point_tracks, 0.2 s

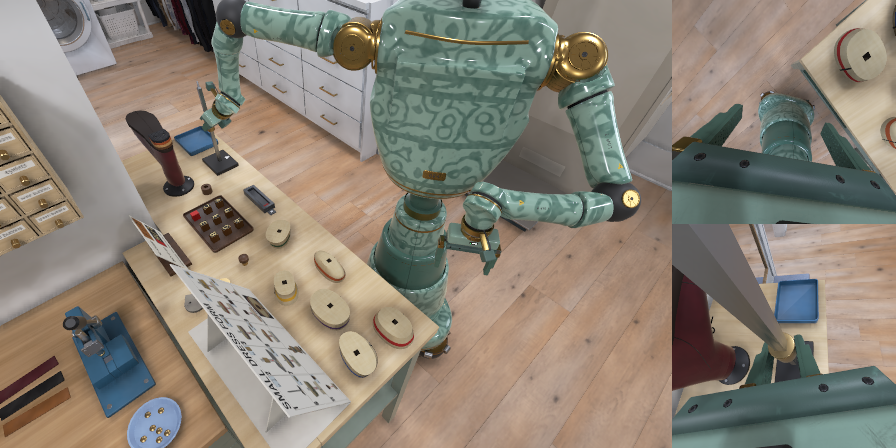R -457 -356 1342, -59 19 79, 56 -60 56, 29. L 317 105 938, -1 72 69, -98 -15 14, 110. Base. Camera 1722, 0 -68 -74
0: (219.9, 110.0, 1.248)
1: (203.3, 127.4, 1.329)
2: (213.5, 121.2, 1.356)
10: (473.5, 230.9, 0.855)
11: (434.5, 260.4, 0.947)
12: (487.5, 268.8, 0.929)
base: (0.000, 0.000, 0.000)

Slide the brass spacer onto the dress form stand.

0: (223.6, 123.9, 1.288)
1: (210.2, 138.0, 1.376)
2: (214.3, 135.4, 1.388)
10: (473.5, 231.0, 0.855)
11: (434.6, 260.4, 0.947)
12: (487.5, 268.8, 0.929)
